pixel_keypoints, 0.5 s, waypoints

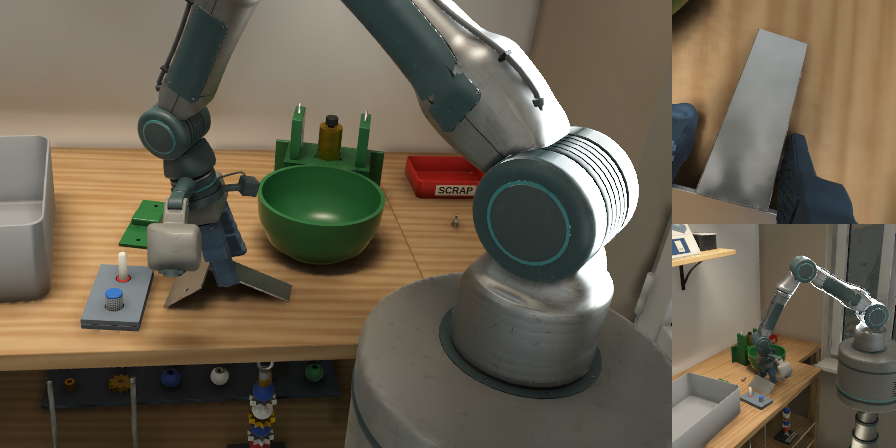R -162 77 1240, 23 85 48, -7 50 -86, 58. Base. Camera 741, 9 -86 -50

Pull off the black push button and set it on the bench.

R380361502408458495387492496 B500500500
